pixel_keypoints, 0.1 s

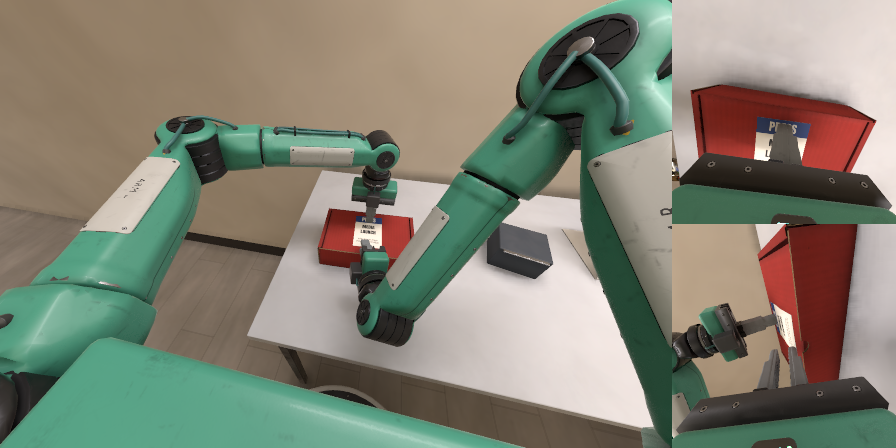R 71 59 554, -4 -47 88, -5 88 47, 14. L 99 -18 650, 0 70 72, 98 13 -12, 0. Base. Camera 541, 0 -70 -72

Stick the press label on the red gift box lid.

R531600500529533487528556502 L537440509537492506527490507 B500500500
